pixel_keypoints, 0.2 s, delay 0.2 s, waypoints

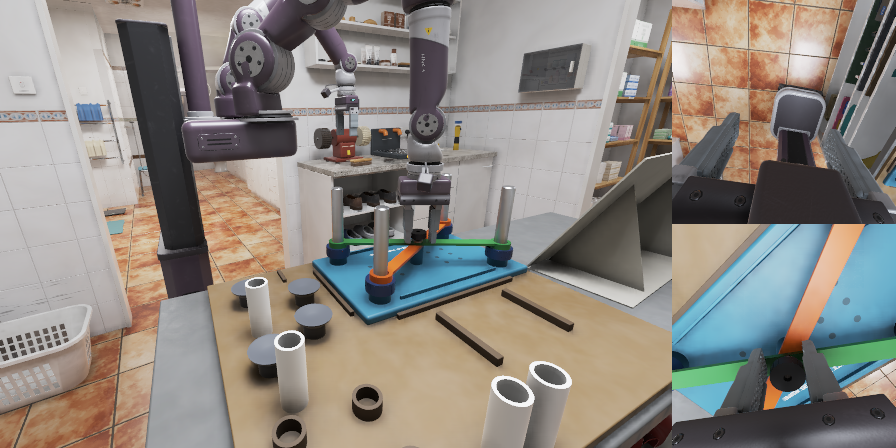R 175 25 657, 2 95 33, -100 0 6, 40. L 38 -336 1148, 2 95 32, 43 28 -86, 94. Base. Camera 1192, -2 -95 -32

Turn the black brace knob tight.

R586428544596509540569509540 L509309501 B500500500
